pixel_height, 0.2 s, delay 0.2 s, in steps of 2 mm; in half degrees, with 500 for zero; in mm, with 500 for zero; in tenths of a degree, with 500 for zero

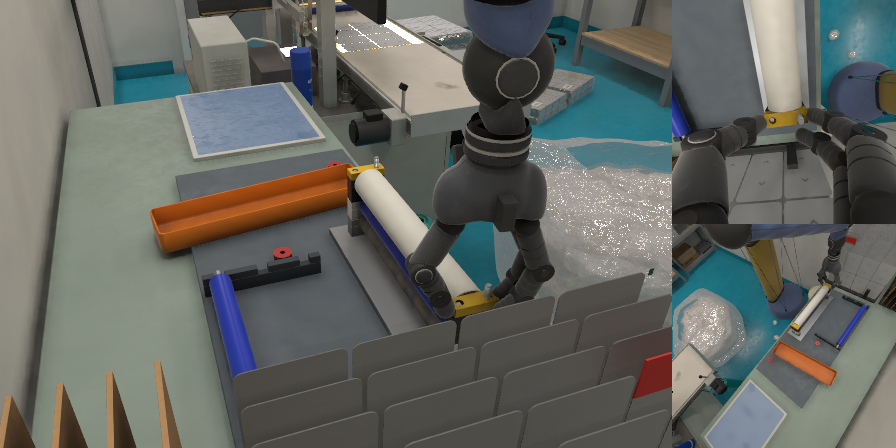R 145 431 509, 0 100 0, 99 0 14, 44, tips 0 -34 176, 15 38 178, -15 27 176. Base. Camera 1442, -1 54 84, 100 2 0

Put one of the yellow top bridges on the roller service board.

R476269525500500500484t500509498i500487498m500500500
